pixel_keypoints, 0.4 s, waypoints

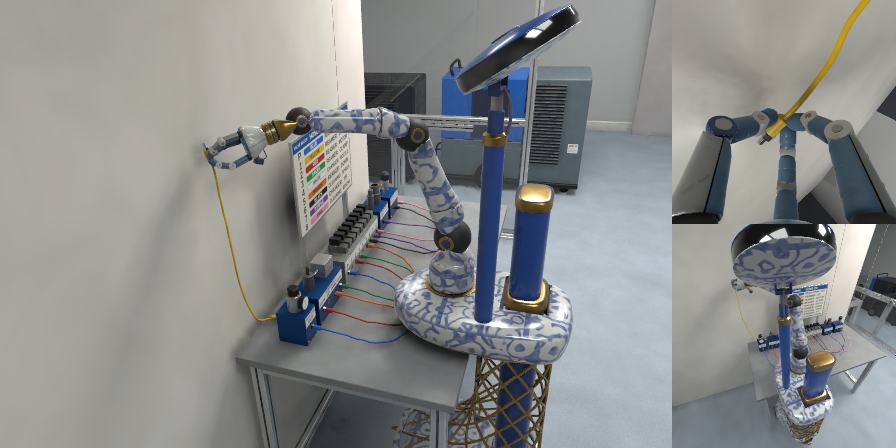R -324 -174 1415, -90 40 -16, 33 41 -85, 7, tips 0 -16 146, 7 8 144, -4 7 142. Base. Camera 1928, -7 -89 -45

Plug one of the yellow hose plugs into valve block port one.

R418365494374386496375391491t500523487i478484482m517485485 B500500500
